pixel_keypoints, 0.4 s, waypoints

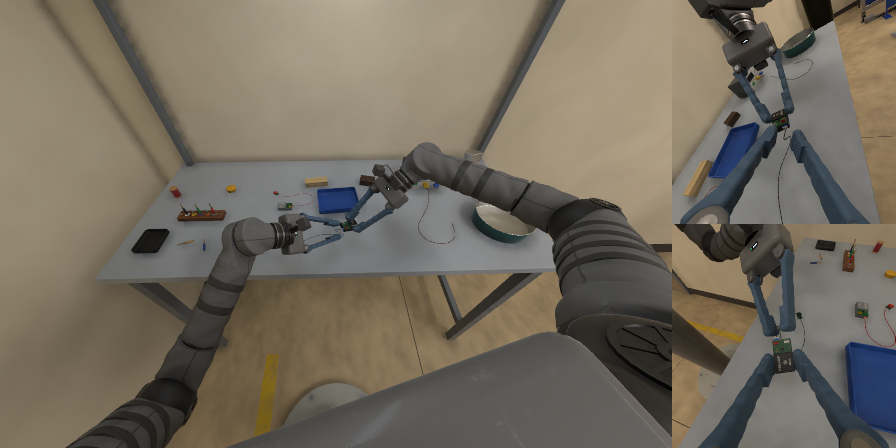R 57 -5 675, -69 64 33, -43 -74 51, 28. L -6 19 653, 77 -5 64, 12 99 -6, 22. Camera 576, 0 -67 -74

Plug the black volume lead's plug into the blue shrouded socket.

R548455502519499513516492491 L441511431483529436479486451
